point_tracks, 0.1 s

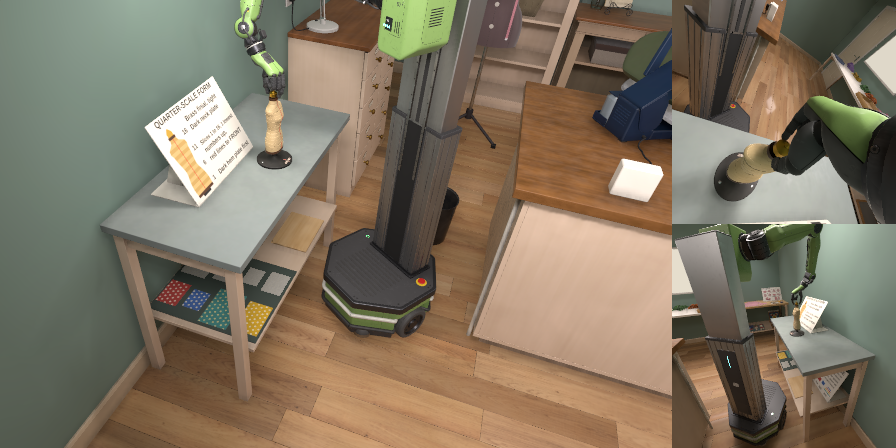R -217 -460 1716, -7 78 63, 82 40 -41, 20, tips 15 23 125, 15 71 126, 6 43 74, -10 40 66. Base. Camera 1811, 6 -77 -64
0: (272.3, 57.0, 1.640)
1: (268.2, 89.3, 1.724)
2: (276.9, 92.7, 1.708)
3: (0.015, 0.023, 0.125)
4: (0.015, 0.071, 0.126)
5: (0.006, 0.043, 0.074)
6: (-0.010, 0.040, 0.066)
base: (0.000, 0.000, 0.000)

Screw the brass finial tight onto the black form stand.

0: (272.3, 56.9, 1.641)
1: (268.7, 89.4, 1.723)
2: (276.4, 92.4, 1.709)
3: (0.015, 0.028, 0.125)
4: (0.015, 0.066, 0.125)
5: (0.006, 0.043, 0.073)
